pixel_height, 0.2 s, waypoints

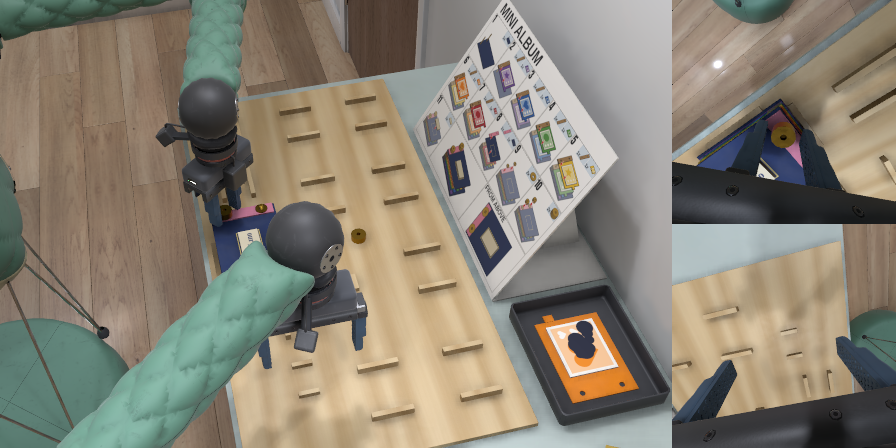R -50 933 668, 0 100 0, -97 0 -23, 110. L -199 999 990, 0 100 0, 58 0 81, 36. Camera 1065, -1 72 69, 100 2 0

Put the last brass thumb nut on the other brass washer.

R311347132 L224204075500499500500
